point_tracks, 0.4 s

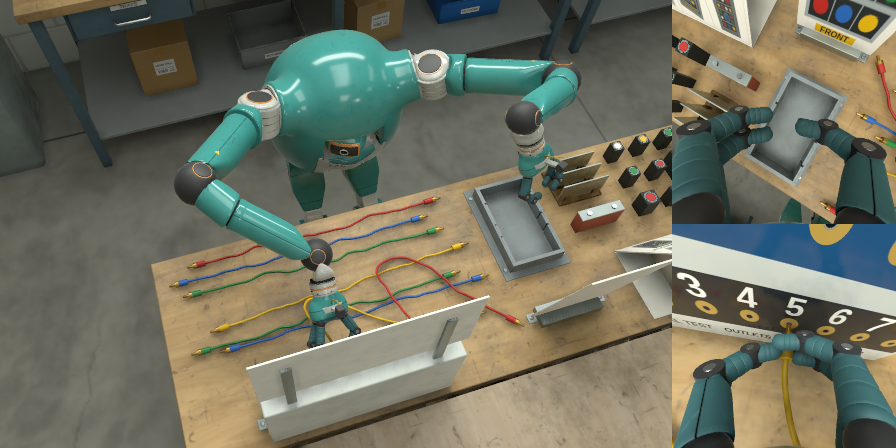R 7 294 1464, 22 97 13, -88 25 -40, 0, tips 0 -10 130, 12 -3 126, -12 15 132. L 488 -73 1538, 40 64 65, -72 66 -21, 22, tips 0 20 130, 12 -19 131, -12 -19 131. Base. Camera 2390, 0 -50 -87
0: (326.6, 303.6, 1.449)
1: (342.2, 353.5, 1.468)
2: (334.3, 356.5, 1.460)
3: (0.000, -0.010, 0.130)
4: (0.012, -0.003, 0.126)
5: (-0.012, 0.015, 0.132)
10: (533.2, 155.3, 1.460)
11: (537.7, 197.7, 1.534)
12: (549.3, 186.1, 1.543)
13: (0.000, 0.020, 0.130)
14: (0.012, -0.019, 0.131)
15: (-0.012, -0.019, 0.131)
base: (0.000, 0.000, 0.000)

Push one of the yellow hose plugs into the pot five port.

0: (327.7, 306.4, 1.445)
1: (343.4, 356.4, 1.464)
2: (335.5, 359.3, 1.456)
3: (0.000, 0.006, 0.117)
4: (0.012, -0.008, 0.122)
5: (-0.012, -0.009, 0.118)
10: (533.2, 155.4, 1.460)
11: (537.6, 197.8, 1.534)
12: (549.4, 186.0, 1.543)
14: (0.012, -0.019, 0.130)
15: (-0.012, -0.020, 0.130)
